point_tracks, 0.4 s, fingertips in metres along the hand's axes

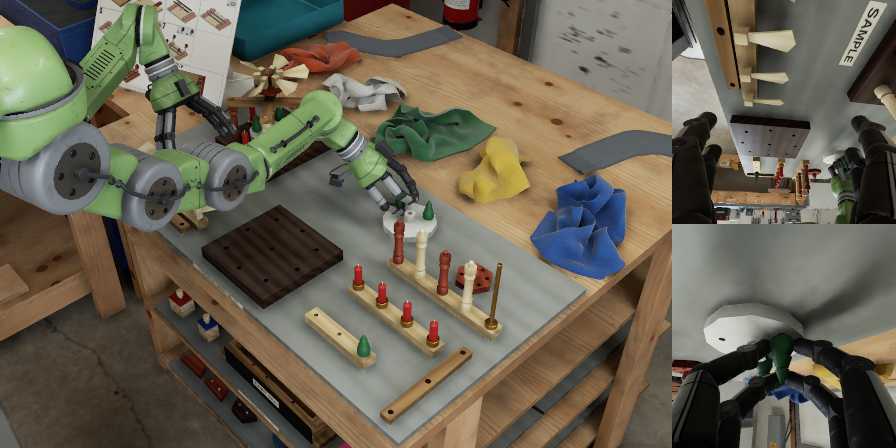R 140 -48 1568, 67 60 42, 8 -63 77, 19, tips 18 -19 146, 18 16 145, -18 7 143, -18 -7 143. L -268 -152 1558, 39 87 29, 67 -49 56, 126, tips 18 74 147, 18 -74 147, -18 -74 147, -18 74 147. Base. Camera 1885, -2 -77 -64
0: (365.8, 160.1, 1.517)
1: (405.5, 204.8, 1.553)
2: (405.7, 192.8, 1.583)
3 thumb: (0.018, -0.019, 0.146)
4 index: (0.018, 0.016, 0.145)
5 middle: (-0.018, 0.007, 0.143)
6 ring: (-0.018, -0.007, 0.143)
10: (170.9, 89.7, 1.522)
11: (226.3, 130.1, 1.598)
12: (169.3, 162.5, 1.517)
13 thumb: (0.018, 0.074, 0.147)
14 index: (0.018, -0.074, 0.147)
15 middle: (-0.018, -0.074, 0.147)
16 ring: (-0.018, 0.074, 0.147)
base: (0.000, 0.000, 0.000)

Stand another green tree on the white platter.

0: (365.6, 149.6, 1.501)
1: (405.8, 197.1, 1.532)
2: (406.1, 181.0, 1.572)
3 thumb: (0.018, -0.025, 0.147)
4 index: (0.018, 0.024, 0.146)
5 middle: (-0.018, 0.021, 0.145)
6 ring: (-0.018, -0.021, 0.145)
10: (170.5, 89.7, 1.522)
11: (226.0, 130.1, 1.598)
12: (169.0, 162.5, 1.516)
